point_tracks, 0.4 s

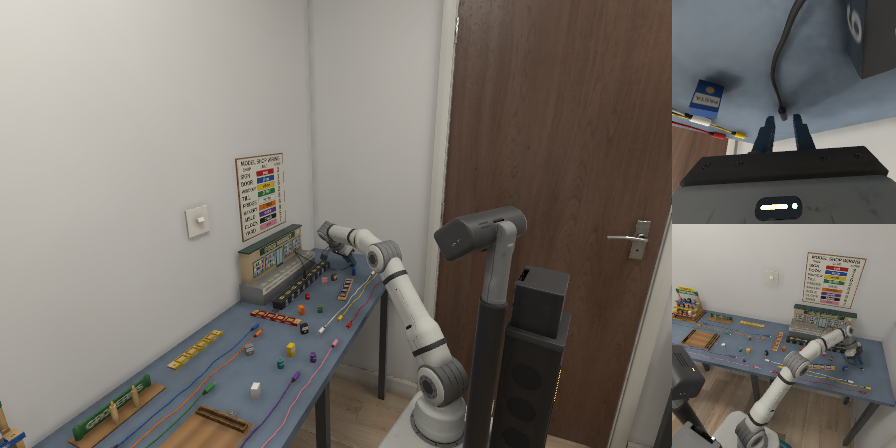R 70 172 1574, 47 63 62, -67 -21 72, 26. Base. Camera 622, -1 -96 -27
0: (338.0, 244.6, 1.501)
1: (353.4, 261.3, 1.558)
2: (346.6, 258.6, 1.591)
base: (0.000, 0.000, 0.000)

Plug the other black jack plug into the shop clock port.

0: (338.1, 248.1, 1.506)
1: (353.6, 264.6, 1.564)
2: (346.8, 261.7, 1.596)
